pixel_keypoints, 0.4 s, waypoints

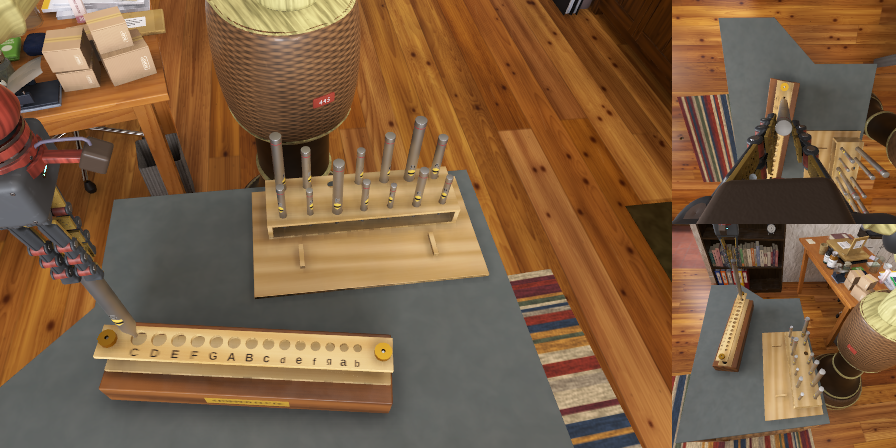R -305 40 572, -3 59 81, -17 -80 58, 23. Camera 860, 2 -59 -81

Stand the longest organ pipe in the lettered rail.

R205469531251570538253549514
